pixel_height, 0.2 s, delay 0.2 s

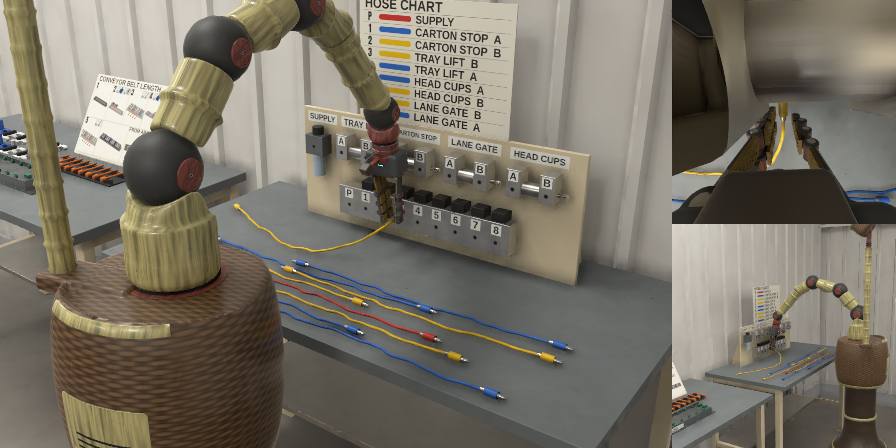R 128 709 1771, 11 98 15, 79 0 -61, 25. Base. Camera 805, -1 38 92, 100 2 0

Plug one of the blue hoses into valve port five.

R376210120500483499500 B500500500
